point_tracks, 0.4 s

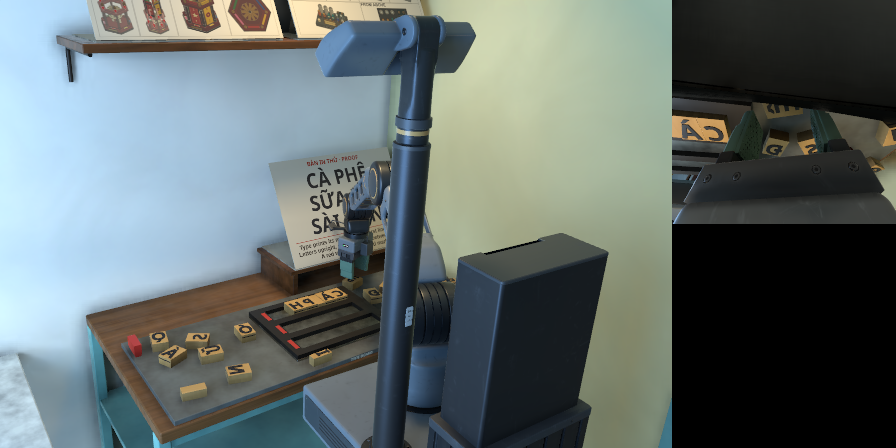R 52 126 1728, -3 93 36, 59 -27 76, 60. Base. Camera 790, 4 -94 -35
0: (355.4, 228.2, 1.685)
1: (345.2, 272.9, 1.698)
2: (361.5, 263.6, 1.758)
base: (0.000, 0.000, 0.000)

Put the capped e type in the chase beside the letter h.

0: (354.8, 231.2, 1.687)
1: (344.7, 275.8, 1.700)
2: (361.0, 266.3, 1.760)
